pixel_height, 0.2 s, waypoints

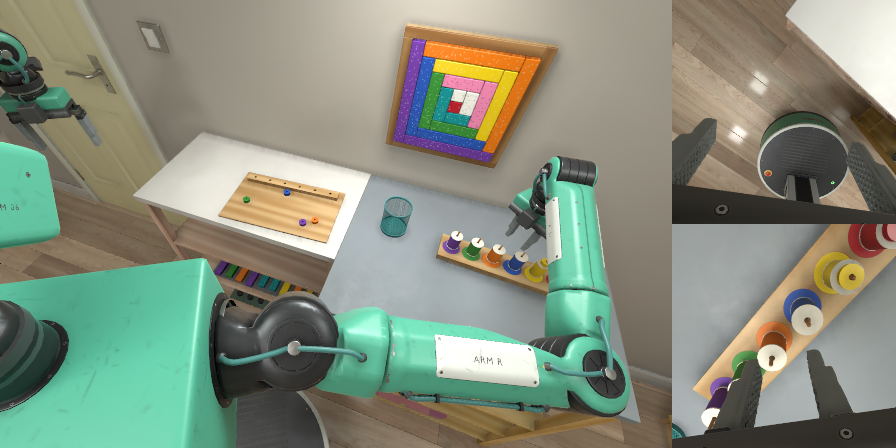R 469 614 462, 1 100 1, 47 0 -88, 39. L -625 458 614, 0 100 0, 98 0 17, 110. Base. Camera 753, 2 77 63, 100 -2 0

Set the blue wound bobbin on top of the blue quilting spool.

R495230140500494501500 L067141296500500500500 B500500500
